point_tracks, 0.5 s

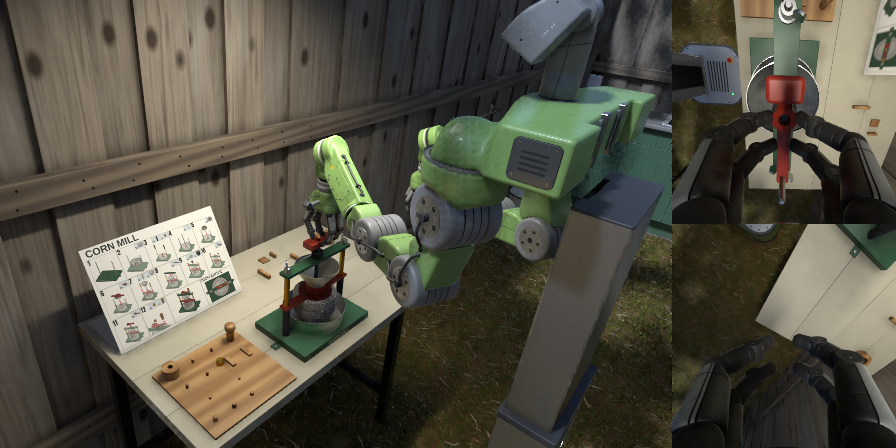R 273 -41 1524, -6 81 58, -99 -12 7, 19, tips 18 -18 146, 18 18 146, -18 18 146, -18 -18 146. L -39 39 1325, -11 89 44, -76 -36 54, 21, tips 19 18 145, 18 -18 146, -18 -13 146, -18 12 146. Base. Camera 932, 7 -89 -46
0: (424.8, 178.4, 1.455)
1: (424.7, 211.0, 1.522)
2: (412.6, 209.6, 1.525)
3: (0.018, -0.018, 0.146)
4: (0.018, 0.018, 0.146)
5: (-0.018, 0.018, 0.146)
6: (-0.018, -0.018, 0.146)
10: (325.5, 198.2, 1.272)
11: (316.1, 234.2, 1.336)
12: (326.8, 239.5, 1.314)
13: (0.019, 0.018, 0.145)
14: (0.018, -0.018, 0.146)
15: (-0.018, -0.013, 0.146)
16: (-0.018, 0.012, 0.146)
base: (0.000, 0.000, 0.000)

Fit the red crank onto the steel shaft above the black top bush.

0: (424.7, 178.3, 1.455)
1: (424.7, 211.0, 1.523)
2: (412.5, 209.6, 1.525)
10: (325.5, 200.5, 1.275)
11: (318.0, 237.3, 1.335)
12: (324.8, 240.7, 1.321)
13: (0.018, -0.008, 0.131)
14: (0.019, 0.020, 0.124)
15: (-0.017, 0.022, 0.125)
16: (-0.017, -0.022, 0.126)
